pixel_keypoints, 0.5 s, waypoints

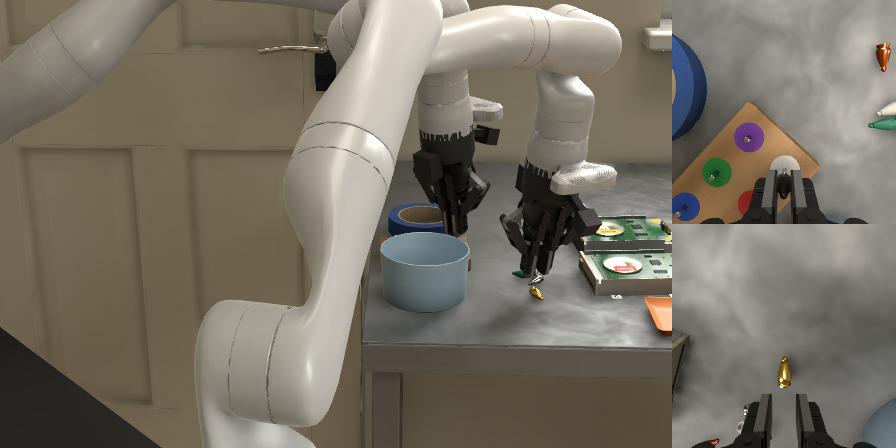R 272 45 1480, -6 86 50, -91 16 -39, 17. L 170 -9 1577, 13 87 47, 67 27 -70, 9. Camera 633, -1 -93 -36

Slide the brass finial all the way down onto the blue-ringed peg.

R709457510 L610387503623503504611496502
